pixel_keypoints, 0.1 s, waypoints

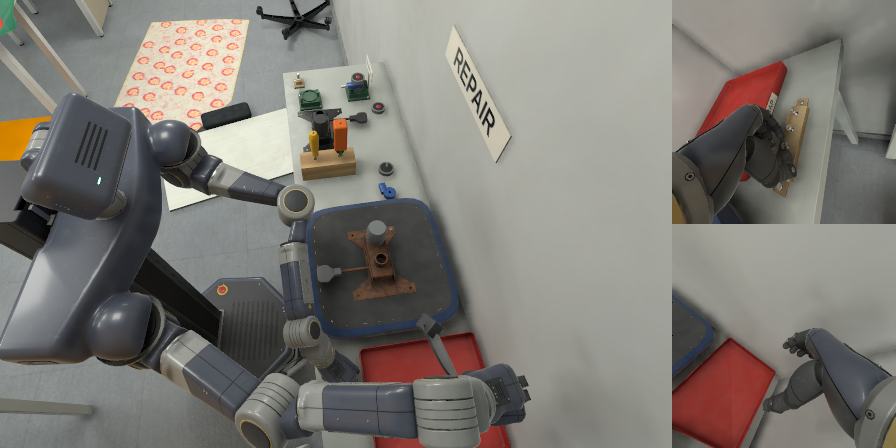R 234 274 602, 2 49 87, 97 -22 10, 88, tips 15 -4 124, 21 99 126, 4 99 125, -12 99 122, -28 99 105. L 9 424 940, 5 51 86, -74 -56 37, 11, tips 17 -28 107, 18 -64 108, 7 -44 71, -10 -41 63, -22 -39 58. Base. Camera 1039, -2 -49 -87

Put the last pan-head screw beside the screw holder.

R664729500608753500665730499t500500500m500500500r500500500l500500500 L500728485499733484506743488t500499500i500499500m500500502r500500502l500500500 B500500500
